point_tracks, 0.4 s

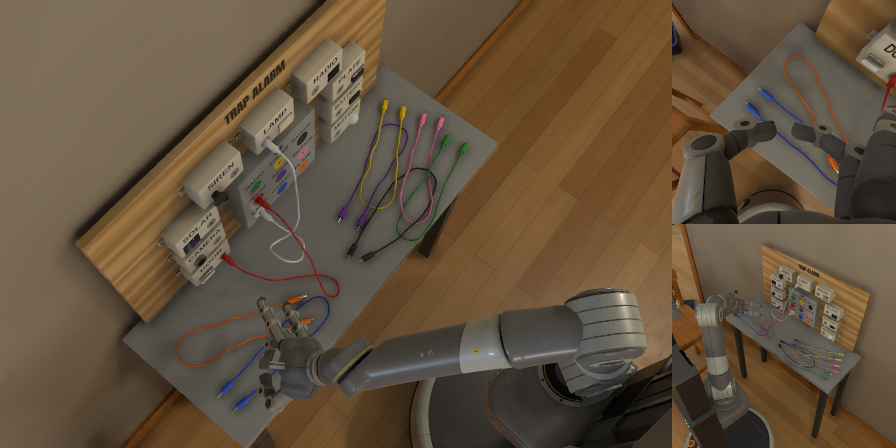R -141 284 1377, -63 16 76, 9 -96 28, 18, tips 0 -21 158, 30 124 158, 0 19 160, -30 125 157. Base. Camera 1490, 3 -38 -92
0: (299.5, 367.0, 1.285)
1: (262.3, 377.1, 1.371)
2: (264.6, 357.6, 1.382)
3: (0.000, -0.021, 0.158)
4: (0.030, 0.124, 0.158)
5: (0.000, 0.019, 0.160)
6: (-0.030, 0.125, 0.157)
base: (0.000, 0.000, 0.000)

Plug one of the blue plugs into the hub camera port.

0: (302.1, 367.8, 1.295)
1: (265.0, 384.9, 1.375)
2: (263.8, 365.5, 1.385)
4: (0.030, 0.126, 0.156)
5: (0.000, 0.020, 0.160)
6: (-0.030, 0.125, 0.156)
